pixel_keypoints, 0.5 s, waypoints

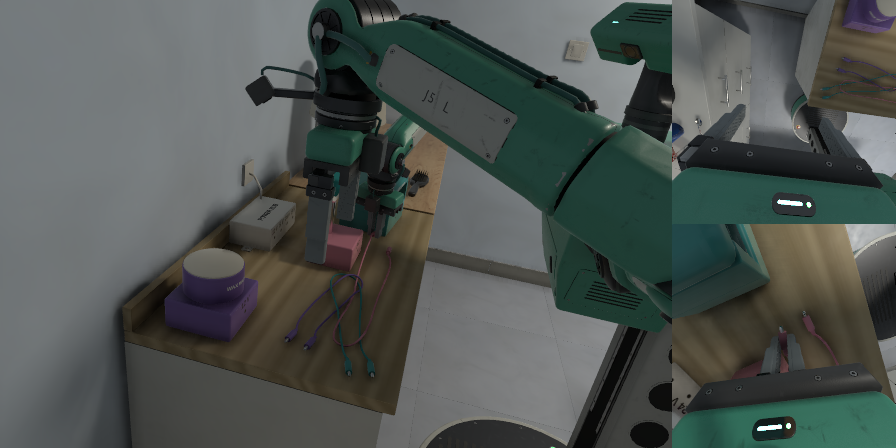R 100 19 1283, -7 86 51, 83 33 -44, 11. L -4 5 565, -11 90 42, 27 -37 89, 110. Base. Camera 588, 12 -90 -41

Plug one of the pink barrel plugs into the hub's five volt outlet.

R551363473531429460540432472 L508350500 B500500500
